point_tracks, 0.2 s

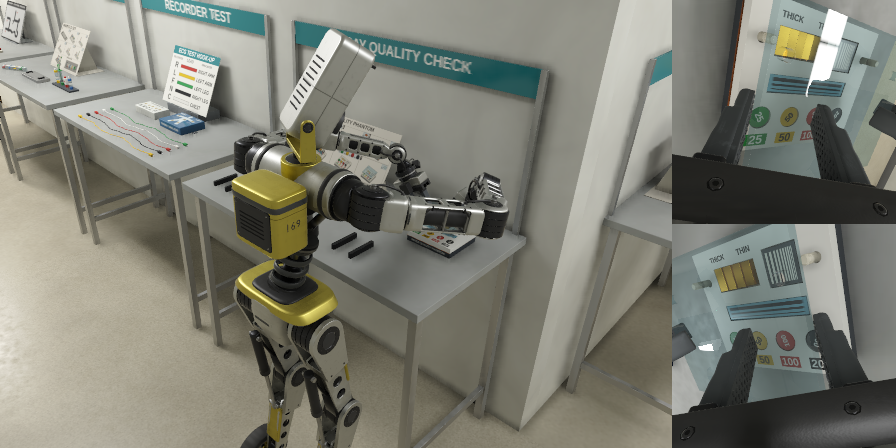R 391 -3 1811, -23 52 82, 61 73 -30, 45. L 295 -51 1894, 47 85 23, 62 -13 -77, 45. Base. Camera 984, 0 -87 -49
0: (473.5, 201.1, 1.713)
1: (450.6, 214.6, 1.821)
2: (464.5, 229.5, 1.802)
10: (407.6, 176.2, 1.866)
11: (430.7, 206.0, 1.869)
12: (416.1, 209.1, 1.919)
base: (0.000, 0.000, 0.000)

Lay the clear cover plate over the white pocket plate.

0: (475.9, 201.8, 1.716)
1: (453.0, 215.0, 1.825)
2: (466.7, 229.7, 1.806)
10: (410.9, 177.5, 1.868)
11: (434.1, 207.3, 1.870)
12: (419.7, 210.3, 1.920)
